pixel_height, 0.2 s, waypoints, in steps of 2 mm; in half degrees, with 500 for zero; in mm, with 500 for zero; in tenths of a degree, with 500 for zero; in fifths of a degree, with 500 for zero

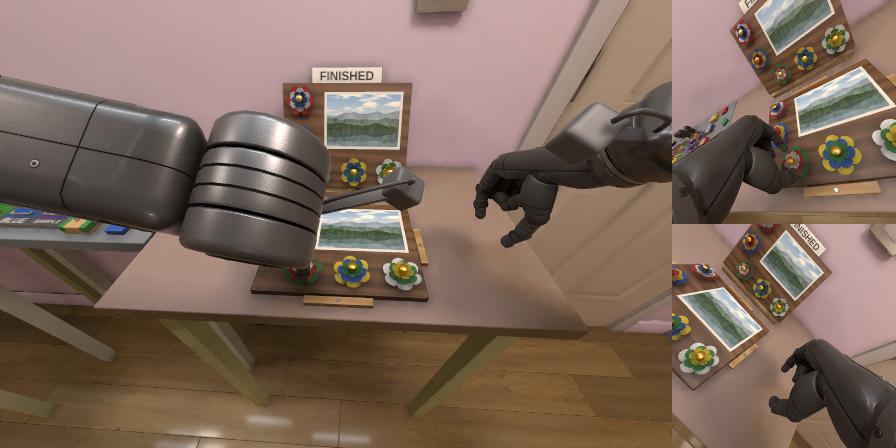R 217 231 244, 0 100 0, -19 0 98, 25, tips 15 19 124, 15 75 126, 6 43 74, -10 40 66, -21 39 60. L -55 274 220, -1 100 3, 25 3 -97, 16, tips 15 -25 125, 16 -69 126, 6 -44 74, -10 -40 66, -22 -39 59. Base. Head 3 26. Camera 1170, -1 68 73, 100 2 0

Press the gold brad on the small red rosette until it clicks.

R494223469500500500499t500500500m500500499r500500500l500500500 L300257448500500500499t500500500i500500500m500501500r500500500l500500501 B500500500 E501500
